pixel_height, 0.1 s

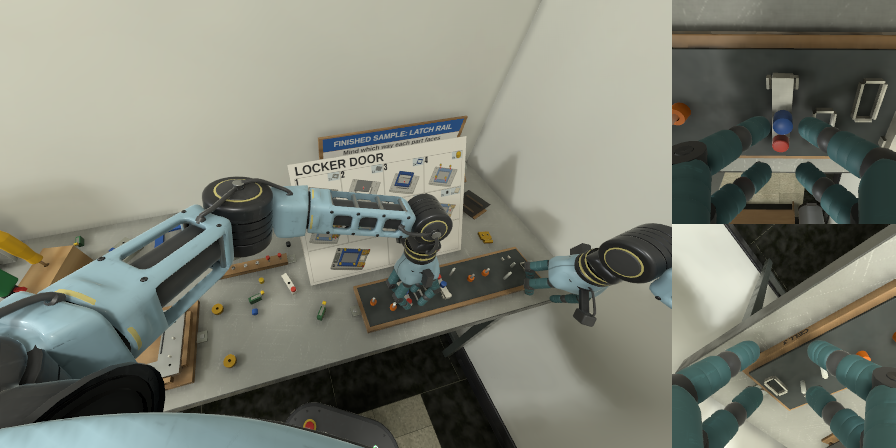R 443 523 254, 8 97 24, -94 0 33, 32, tips 19 -24 131, 19 24 131, -19 24 131, -19 -24 131. L 167 564 251, 5 98 -20, 97 0 25, 18, tips 18 17 131, 19 -17 131, -19 -17 131, -19 17 131. Base. Camera 613, 0 77 63, 100 0 0

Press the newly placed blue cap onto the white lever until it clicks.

R542285090500500500501t500500500i500501500m500500500r500499500 L410293058505500501499t500500500i500500500m500500500r500500500 B500500500
